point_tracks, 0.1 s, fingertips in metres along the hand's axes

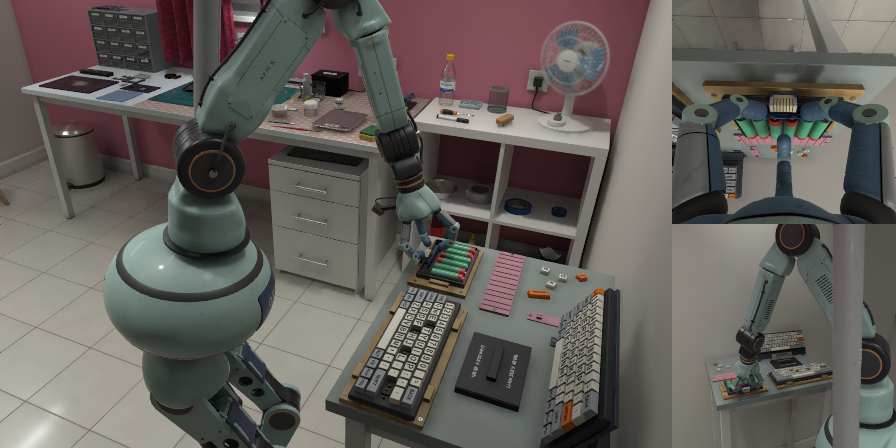R 205 58 1190, 33 89 32, 77 -45 45, 41, tips 0 -29 133, 24 14 132, -25 14 133. Base. Camera 675, 0 -87 -50
0: (414.7, 199.4, 1.152)
1: (420.7, 256.6, 1.176)
2: (440.4, 243.1, 1.204)
3 thumb: (0.000, -0.029, 0.133)
4 index: (0.024, 0.014, 0.132)
5 middle: (-0.025, 0.014, 0.133)
base: (0.000, 0.000, 0.000)

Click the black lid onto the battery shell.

0: (415.8, 198.3, 1.139)
1: (421.1, 256.3, 1.163)
2: (441.7, 242.9, 1.190)
3 thumb: (0.000, -0.028, 0.132)
4 index: (0.025, 0.015, 0.133)
